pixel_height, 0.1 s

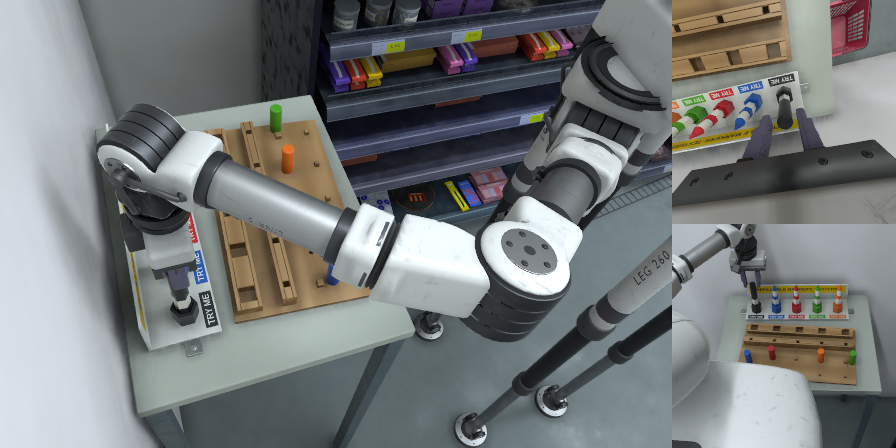R -137 624 348, 0 100 0, 33 0 -94, 34. Base. Camera 776, 9 82 56, 99 -11 0

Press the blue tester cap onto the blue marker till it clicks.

R199245186
